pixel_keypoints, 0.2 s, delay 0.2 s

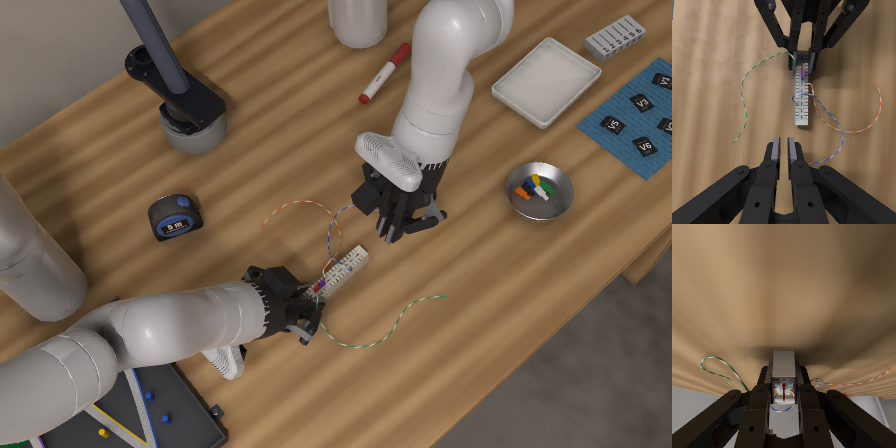R -41 103 995, 50 -2 86, -68 -62 38, 19. L 73 1 957, -19 66 73, -69 -62 38, 8. Camera 948, -6 -47 -88

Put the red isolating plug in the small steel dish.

R418629507474622511464608504 L516440479488526481505549478
